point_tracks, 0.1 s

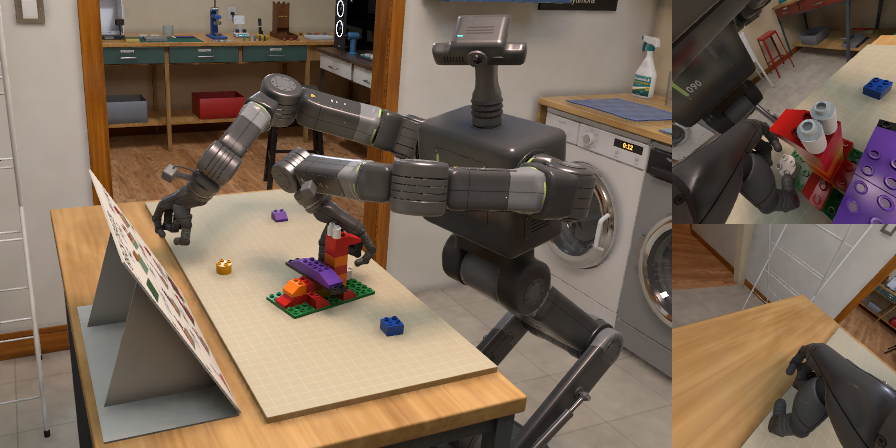R -352 40 1537, -18 96 20, -72 -27 64, 23, tips 16 20 106, 16 73 108, 7 44 74, -10 40 66, -21 39 59. L 19 89 1468, -2 99 16, -99 0 -13, 22, tips 16 -21 106, 17 -72 108, 7 -45 63, -10 -43 56, -22 -41 51. Base. Camera 642, 4 -93 -35
0: (176.1, 186.8, 1.513)
1: (174.3, 244.9, 1.523)
2: (162.6, 239.1, 1.550)
3: (0.016, 0.020, 0.106)
4: (0.016, 0.073, 0.108)
5: (0.007, 0.044, 0.074)
6: (-0.010, 0.040, 0.066)
7: (-0.021, 0.039, 0.059)
10: (346.1, 208.2, 1.449)
11: (334.1, 267.1, 1.465)
12: (354.8, 267.0, 1.471)
13: (0.016, -0.021, 0.106)
14: (0.017, -0.072, 0.108)
15: (0.007, -0.045, 0.063)
16: (-0.010, -0.043, 0.056)
17: (-0.022, -0.041, 0.051)
base: (0.000, 0.000, 0.000)

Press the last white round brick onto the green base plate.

0: (176.1, 186.8, 1.513)
1: (174.3, 244.9, 1.523)
2: (162.7, 239.2, 1.550)
3: (0.017, 0.021, 0.107)
4: (0.017, 0.073, 0.107)
7: (-0.021, 0.040, 0.059)
10: (354.4, 206.7, 1.449)
11: (342.4, 265.6, 1.465)
12: (363.3, 265.5, 1.470)
14: (0.017, -0.072, 0.107)
15: (0.007, -0.043, 0.071)
16: (-0.010, -0.041, 0.061)
17: (-0.022, -0.040, 0.055)
